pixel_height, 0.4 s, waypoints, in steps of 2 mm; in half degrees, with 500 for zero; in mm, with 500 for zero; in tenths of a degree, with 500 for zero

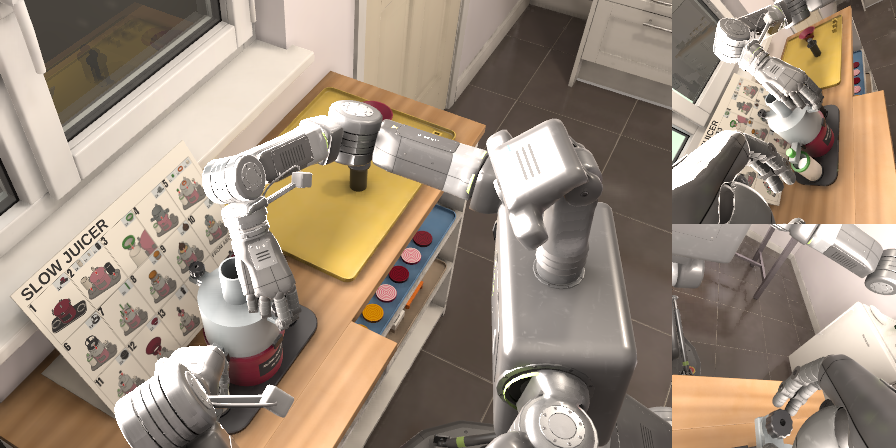R -87 934 677, 0 100 0, 45 0 -89, 34, tips 15 22 124, 24 71 125, 6 72 125, -10 41 66, -21 39 59. L -146 804 429, 0 100 1, 7 1 -100, 32, tips 15 -23 124, 24 -70 125, 6 -70 125, -10 -40 66, -22 -39 59. Base. Camera 1957, 0 74 68, 100 0 0

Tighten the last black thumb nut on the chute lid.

R277306512500419499499t500500500i500499500m500500500l500500500 L213409577500500500501t500500500i500500500r500500500l501500499 B500500500
